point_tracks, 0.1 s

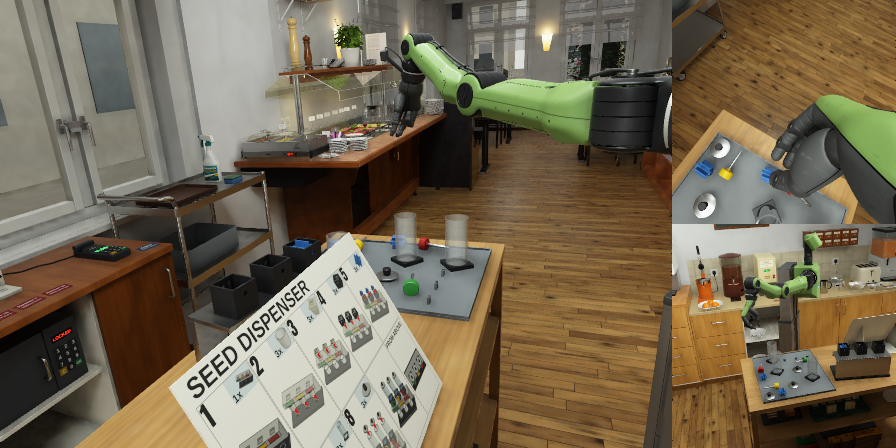R 164 -259 1317, -32 95 -2, 29 12 95, 10, tips 15 34 124, 24 60 126, 7 59 125, -10 40 66. Base. Camera 519, -8 -95 -30
0: (407.9, 88.5, 1.320)
1: (393.2, 127.6, 1.303)
2: (395.1, 130.9, 1.331)
3: (0.015, 0.034, 0.124)
4: (0.024, 0.060, 0.126)
5: (0.007, 0.059, 0.125)
6: (-0.010, 0.040, 0.066)
base: (0.000, 0.000, 0.000)

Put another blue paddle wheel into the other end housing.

0: (408.4, 97.3, 1.326)
1: (393.7, 136.4, 1.310)
2: (395.5, 139.5, 1.338)
3: (0.015, 0.035, 0.124)
